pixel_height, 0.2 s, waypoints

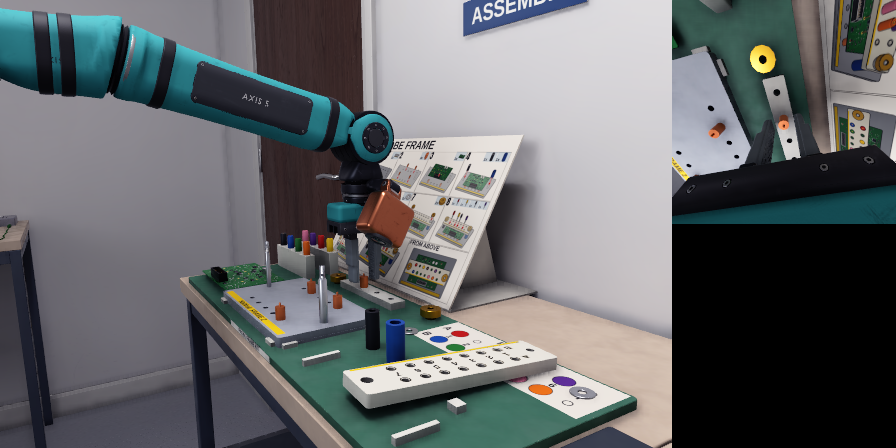R 40 220 847, 0 100 0, 88 0 47, 28. Camera 265, -1 16 99, 100 3 0

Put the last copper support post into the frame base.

R363277037500499500500
